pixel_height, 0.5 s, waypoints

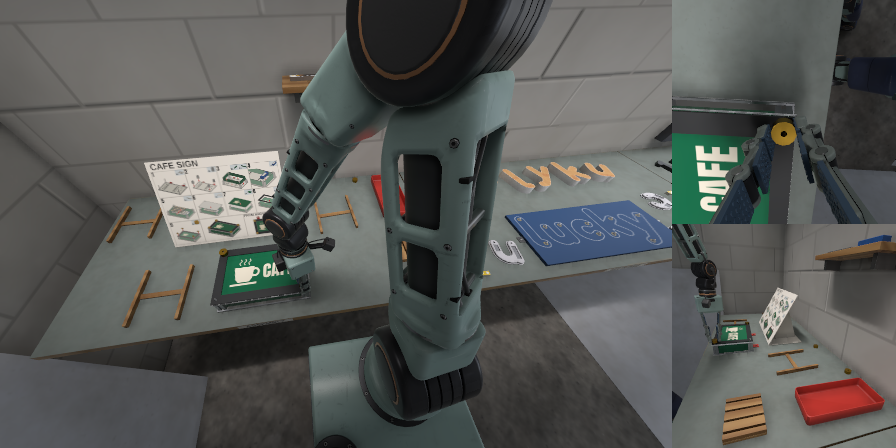R -95 601 279, 0 100 -2, 47 -1 -88, 24. Base. Head -8 50. Camera 690, 0 77 64, 100 0 0

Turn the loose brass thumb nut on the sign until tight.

R302282088500522499510 B500500500
